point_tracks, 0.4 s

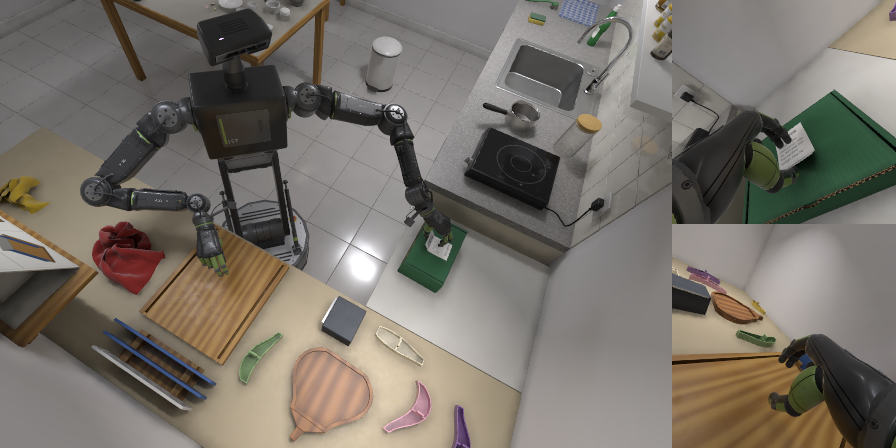R -379 142 1170, 15 80 57, 27 53 -81, 48, tips 14 15 124, 24 78 125, 6 78 125, -10 40 66, -21 39 60. L 374 62 1308, 7 58 81, -86 -37 35, 36, tips 15 -17 123, 24 -68 125, 6 -69 125, -10 -40 64, -22 -40 56. Base. Camera 1240, 9 -50 -86
0: (209.7, 237.3, 1.101)
1: (222.5, 258.9, 1.198)
2: (222.5, 271.5, 1.143)
3: (0.014, 0.015, 0.124)
4: (0.024, 0.078, 0.125)
5: (0.006, 0.078, 0.125)
6: (-0.010, 0.040, 0.066)
7: (-0.021, 0.039, 0.060)
10: (439.7, 220.7, 1.210)
11: (427.1, 236.5, 1.317)
12: (441.5, 242.3, 1.298)
13: (0.015, -0.017, 0.123)
14: (0.024, -0.068, 0.125)
15: (0.006, -0.069, 0.125)
16: (-0.010, -0.040, 0.064)
17: (-0.022, -0.040, 0.056)
base: (0.000, 0.000, 0.000)

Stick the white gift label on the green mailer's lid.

0: (209.6, 237.4, 1.101)
1: (222.4, 259.0, 1.198)
2: (222.5, 271.6, 1.143)
3: (0.015, 0.015, 0.124)
5: (0.006, 0.078, 0.126)
10: (448.6, 226.6, 1.208)
11: (427.6, 237.1, 1.317)
12: (443.7, 246.2, 1.307)
13: (0.015, -0.011, 0.123)
14: (0.024, -0.073, 0.125)
15: (0.006, -0.073, 0.125)
16: (-0.010, -0.040, 0.066)
17: (-0.022, -0.040, 0.058)
